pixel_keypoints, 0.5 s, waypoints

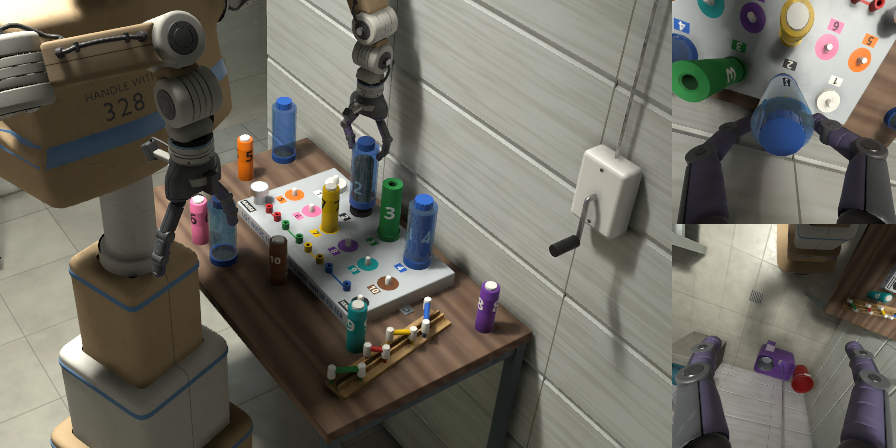R -196 25 1370, -4 79 61, 61 -47 64, 126, tips 0 -74 146, 0 74 147. L 66 -170 2187, -5 79 61, -82 -38 43, 56, tips 0 35 146, 0 -37 146. Base. Camera 1410, 4 -79 -61

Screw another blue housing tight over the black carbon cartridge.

R356421499 L531331505517391504538406505t500479495i500529493
